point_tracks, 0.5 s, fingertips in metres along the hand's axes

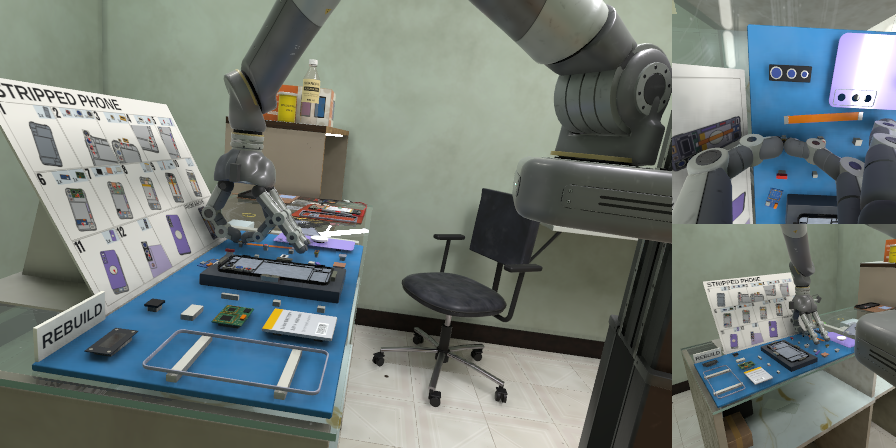R -184 32 815, -11 97 20, 99 13 -9, 0, tips 0 -13 158, 30 118 163, 0 10 160, -30 123 158. Base. Camera 240, 10 -97 -21
0: (244.0, 177.8, 0.790)
1: (235.1, 238.6, 0.816)
2: (245.2, 240.0, 0.814)
3 thumb: (0.000, -0.013, 0.158)
4 index: (0.030, 0.118, 0.163)
5 middle: (0.000, 0.010, 0.160)
6 ring: (-0.030, 0.123, 0.158)
base: (0.000, 0.000, 0.000)

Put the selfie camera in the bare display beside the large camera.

0: (243.8, 175.8, 0.785)
1: (234.9, 237.1, 0.810)
2: (244.9, 238.5, 0.808)
3 thumb: (0.000, -0.013, 0.157)
4 index: (0.030, 0.123, 0.159)
5 middle: (0.000, 0.009, 0.159)
6 ring: (-0.030, 0.122, 0.160)
